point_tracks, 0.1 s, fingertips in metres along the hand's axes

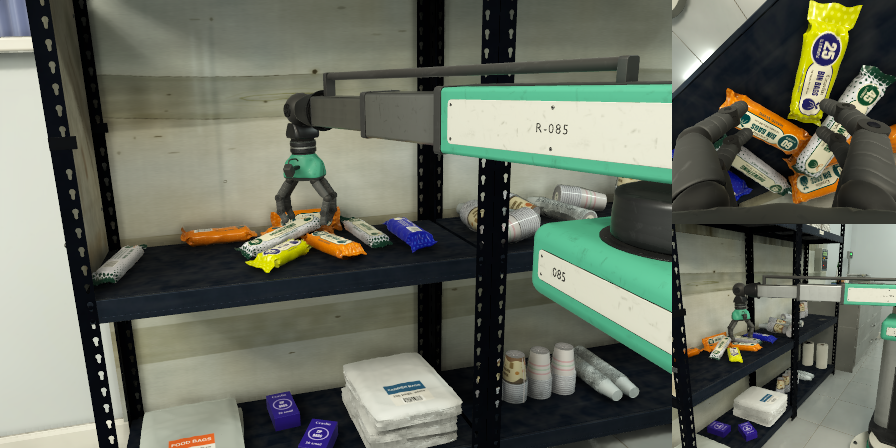R -67 -17 1317, 4 97 26, -94 -5 35, 79, tips 18 -48 146, 18 48 147, -18 48 147, -18 -48 147. Camera 412, -4 -97 -25
0: (303.3, 164.7, 1.286)
1: (326.0, 216.6, 1.299)
2: (286.9, 214.7, 1.334)
3 thumb: (0.018, -0.048, 0.146)
4 index: (0.018, 0.048, 0.147)
5 middle: (-0.018, 0.048, 0.147)
6 ring: (-0.018, -0.048, 0.147)

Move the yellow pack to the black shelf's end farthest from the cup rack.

0: (283.8, 166.7, 1.269)
1: (305.7, 220.0, 1.277)
2: (268.7, 216.8, 1.320)
3 thumb: (0.018, -0.047, 0.146)
4 index: (0.018, 0.047, 0.147)
5 middle: (-0.018, 0.047, 0.147)
6 ring: (-0.018, -0.047, 0.147)
